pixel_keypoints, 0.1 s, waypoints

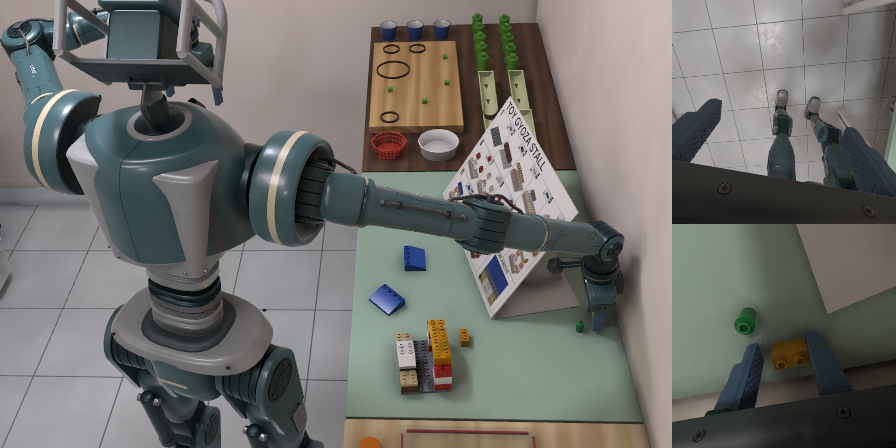R 528 188 1631, 15 75 65, 6 -66 75, 41. L -308 -280 1736, 6 76 65, 92 20 -32, 110. Base. Camera 1257, -6 -75 -65

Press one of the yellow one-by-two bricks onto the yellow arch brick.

R760572501759652502755618501 L348232500 B500499500
